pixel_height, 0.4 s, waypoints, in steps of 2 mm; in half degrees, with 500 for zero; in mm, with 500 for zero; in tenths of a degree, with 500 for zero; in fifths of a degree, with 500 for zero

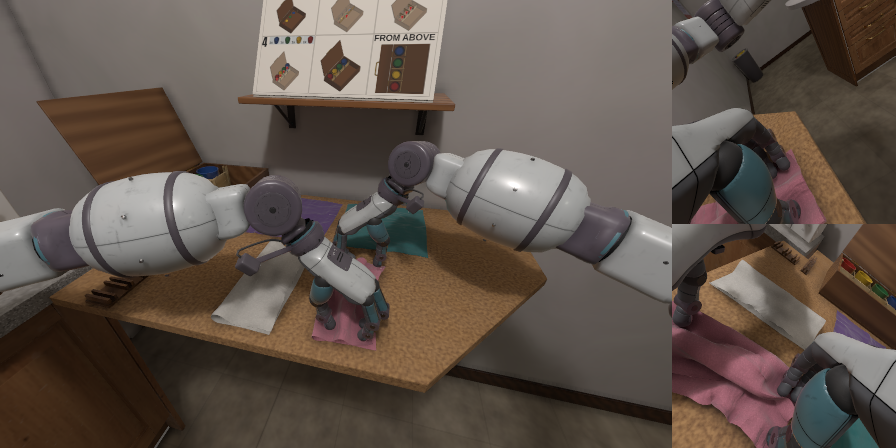R 65 403 496, 14 99 -1, -96 14 23, 42, tips 21 26 153, 30 87 154, 6 90 154. L 17 406 316, 1 100 2, -97 0 24, 40, tips 21 -29 153, 30 -91 154, 6 -90 154. Base. Head 10 32. Camera 1327, 0 52 85, 100 0 0

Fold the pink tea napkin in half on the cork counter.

R359259461500500500505t500500500i500508502m500500501 L344324460500500500499t500499501i500501500m500499500 E499500
